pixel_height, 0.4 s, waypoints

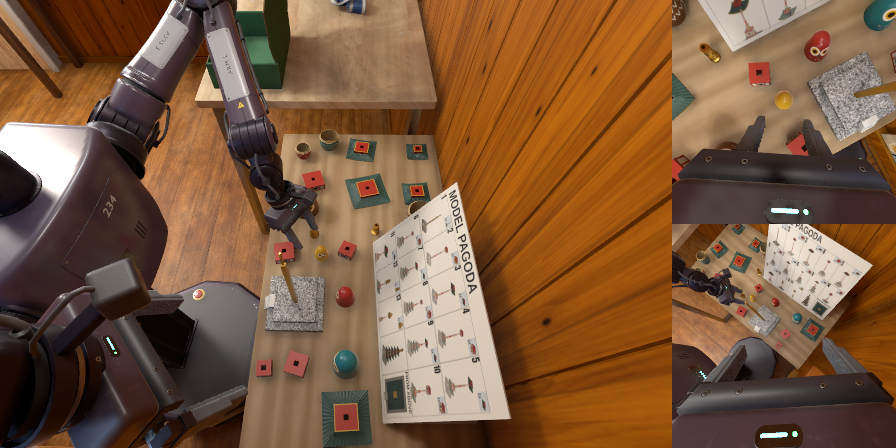R -140 351 73, 33 89 32, 67 2 -74, 110. L -84 739 422, 32 92 -22, -56 0 -83, 54. Base. Camera 819, -1 85 52, 100 1 0

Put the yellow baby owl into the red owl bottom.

R197348467500500500500 L321252035500500500500 B500500500
